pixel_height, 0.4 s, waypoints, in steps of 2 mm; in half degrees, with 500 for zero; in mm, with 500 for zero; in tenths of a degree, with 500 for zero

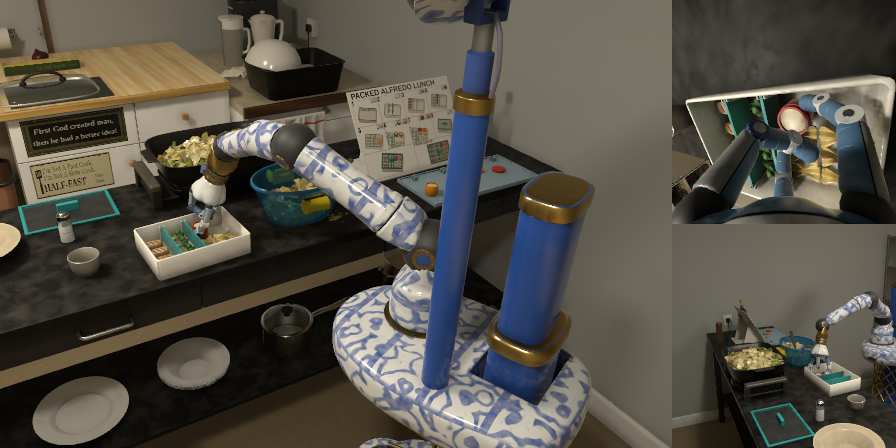R -358 811 1411, -42 91 6, 90 42 -13, 43, tips 0 28 103, 25 14 147, -27 15 148. Base. Camera 1690, 1 50 87, 100 -2 0

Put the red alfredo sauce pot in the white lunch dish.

R195223438500500500485i493499498m507499498
